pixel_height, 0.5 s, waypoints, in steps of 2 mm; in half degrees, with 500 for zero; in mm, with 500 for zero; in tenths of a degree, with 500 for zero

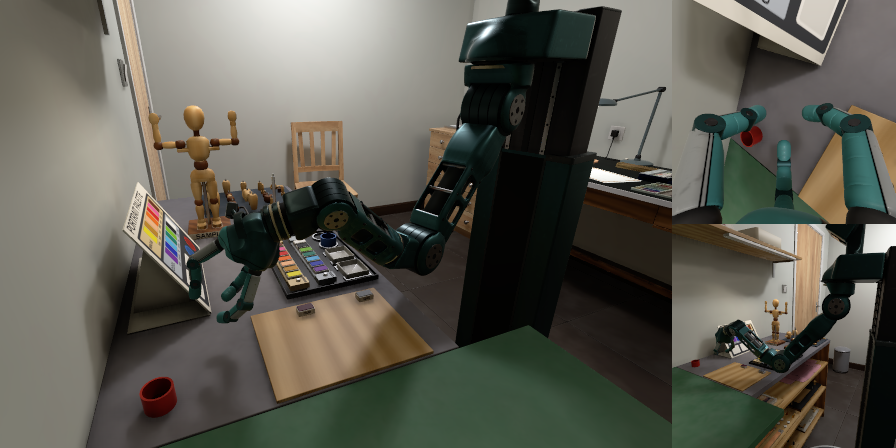R -196 329 499, -56 83 -8, 81 56 14, 50, tips 0 -33 152, 29 17 152, -29 17 152. Base. Camera 1215, 0 37 93, 100 1 0

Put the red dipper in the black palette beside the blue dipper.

R141359440501474496499t500500500i500500500m500500500 B500500500
